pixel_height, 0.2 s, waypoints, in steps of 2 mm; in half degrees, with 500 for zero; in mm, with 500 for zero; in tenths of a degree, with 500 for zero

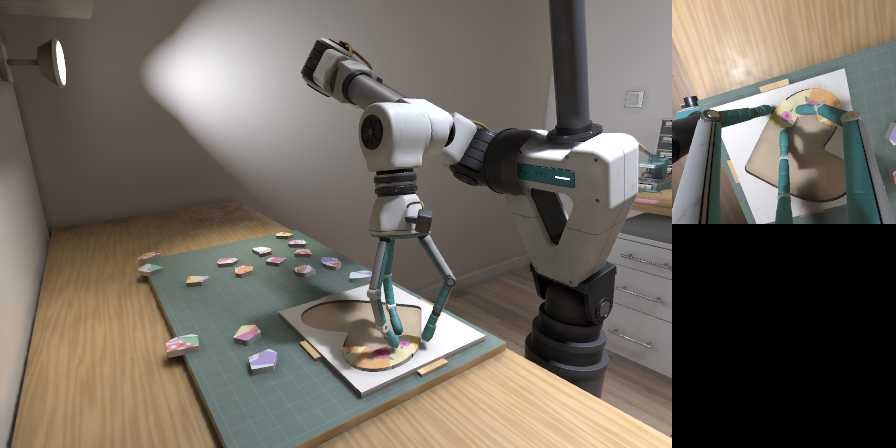R 93 325 527, 6 98 -19, -96 10 24, 42, tips 0 -28 199, 24 14 199, -24 14 200. Base. Camera 1169, -1 28 96, 100 3 0

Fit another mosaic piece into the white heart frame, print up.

R399320428500492502497t500502500i500500500m502499500 B500500500
